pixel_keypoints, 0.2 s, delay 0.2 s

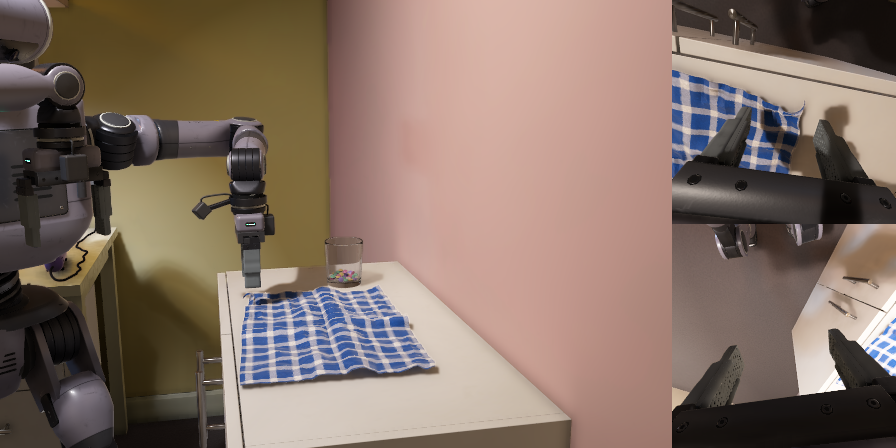R -388 11 996, 1 98 20, 70 -15 70, 94. L -159 97 1288, 2 98 20, -19 -19 96, 70. Camera 1207, -1 -98 -20

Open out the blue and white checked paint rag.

R227387500 L413505504415593486416603522
